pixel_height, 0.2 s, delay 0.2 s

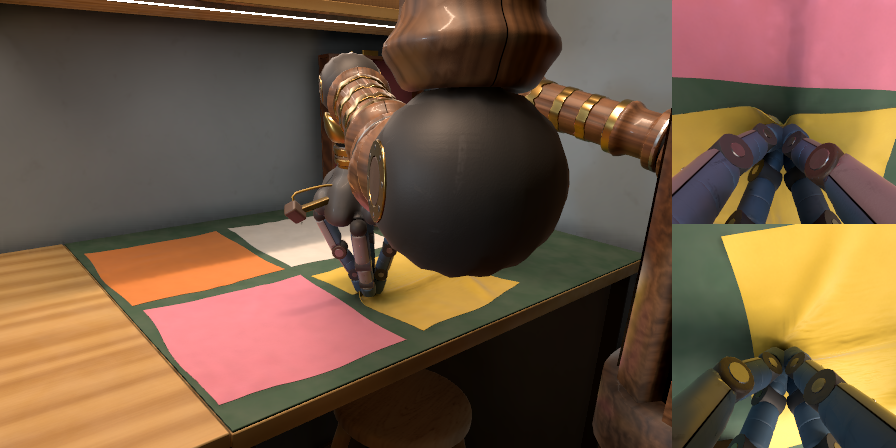R 212 300 856, -14 99 -10, -98 -12 13, 2, tips 0 -10 182, 10 1 184, 1 12 185, -8 2 183. L 56 300 741, 13 98 11, -98 12 13, 0, tips 0 8 183, 10 -1 182, 0 -11 184, -11 -1 184. Base. Camera 324, 1 28 96, 100 -3 0

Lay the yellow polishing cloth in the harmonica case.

R456253029499500500498t500522486i466499480m499464479r531498482 L367277028499500500499t500477487i471501482m500534480r533501481 B500500500
